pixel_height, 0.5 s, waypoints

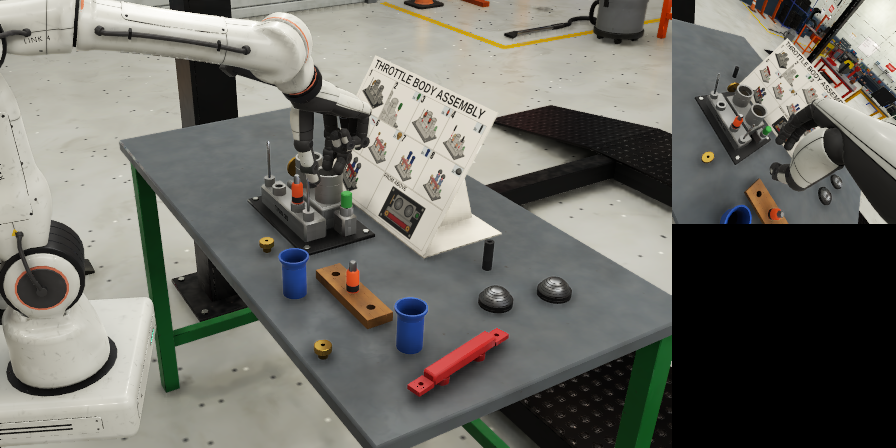R -23 565 1247, 2 100 4, 56 -4 83, 36, tips 21 38 176, 33 95 178, 9 95 178, -14 57 94, -31 55 85. Base. Camera 764, 0 48 88, 100 0 0

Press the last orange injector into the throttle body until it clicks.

R349222144499546500501t500499500i500500499l500500500 B500500500
